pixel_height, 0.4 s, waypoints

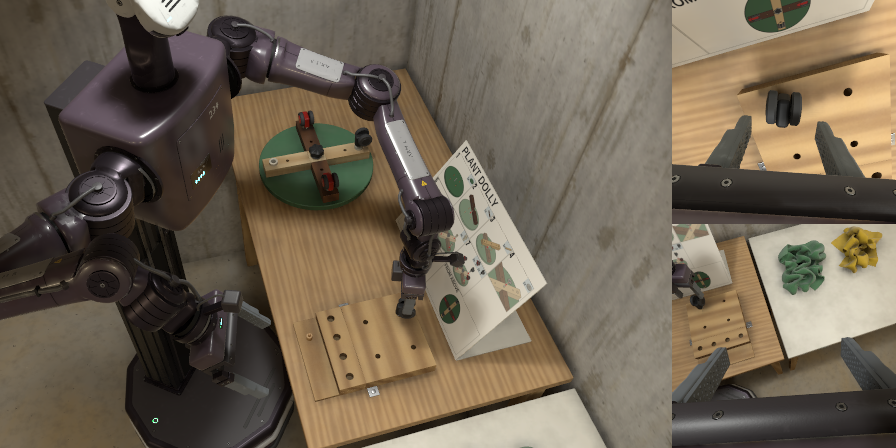R -86 949 484, 65 76 0, 4 -3 -100, 110. L 203 1283 806, -1 100 0, -7 0 -100, 62. Base. Camera 1393, 3 79 62, 100 -3 0

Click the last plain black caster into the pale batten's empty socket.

R259354444500500500500 L406297102500500499494 B500500500
